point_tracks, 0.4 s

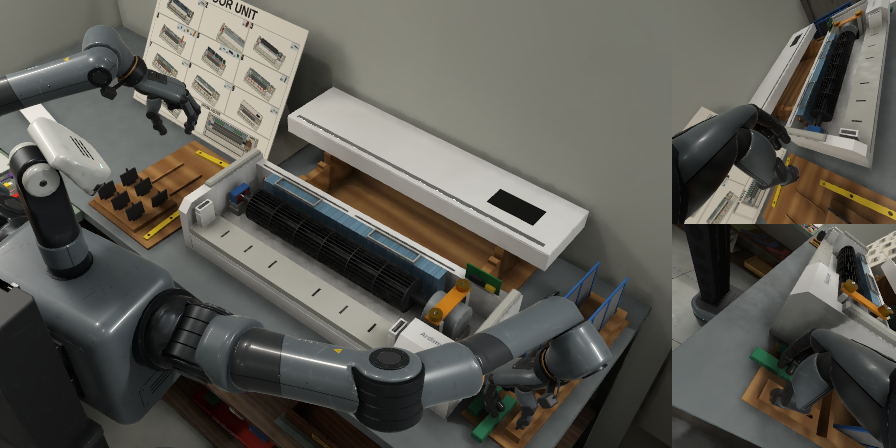R 305 335 1266, 6 85 52, -72 -32 62, 32, tips 17 22 123, 26 71 125, 6 71 125, -13 40 66. L -341 -205 1525, 2 70 71, -98 14 -12, 35, tips 17 -21 124, 26 -73 125, 6 -73 124, -13 -41 66. Base. Camera 1165, 0 -72 -69
0: (512.8, 362.1, 1.204)
1: (520.9, 420.7, 1.250)
2: (495.5, 406.4, 1.282)
3: (0.017, 0.022, 0.123)
4: (0.026, 0.071, 0.125)
5: (0.006, 0.071, 0.125)
6: (-0.013, 0.040, 0.066)
10: (163.6, 78.4, 1.439)
11: (161.0, 127.8, 1.522)
12: (187.4, 124.5, 1.528)
13: (0.017, -0.021, 0.124)
14: (0.026, -0.073, 0.125)
15: (0.006, -0.073, 0.124)
16: (-0.013, -0.041, 0.066)
base: (0.000, 0.000, 0.000)

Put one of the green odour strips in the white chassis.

0: (511.8, 363.4, 1.200)
1: (520.4, 422.7, 1.245)
2: (493.6, 407.7, 1.278)
3: (0.017, 0.023, 0.123)
5: (0.006, 0.075, 0.126)
10: (164.0, 78.4, 1.440)
11: (161.3, 127.8, 1.522)
12: (187.7, 124.5, 1.528)
16: (-0.013, -0.041, 0.067)
